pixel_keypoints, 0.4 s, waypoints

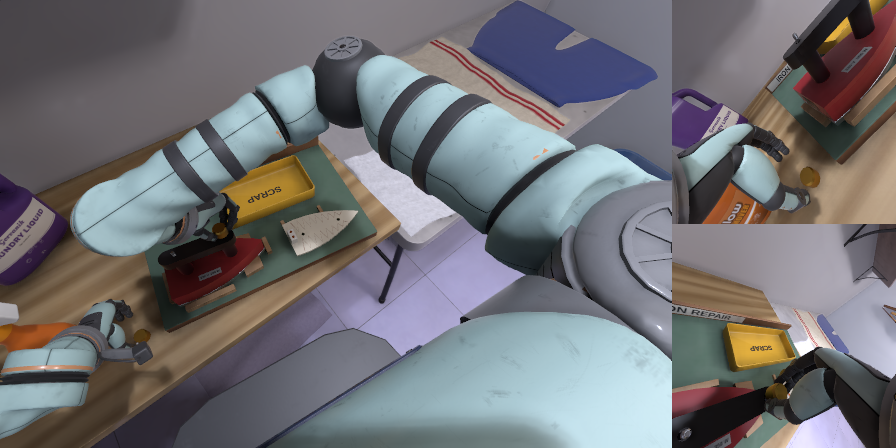R -195 9 536, -3 51 86, 50 -73 46, 16, tips 14 25 104, 18 55 105, 4 53 105. L -353 181 546, -3 52 86, 47 76 -44, 48, tips 12 -9 104, 18 -69 105, 3 -70 105. Base. Camera 619, 3 -51 -86

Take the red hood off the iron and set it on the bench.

R355432479375506492387496474t501509498i499494498m500498499 L247627500296683502289633498t500500500i500500500m500500500 B500500500
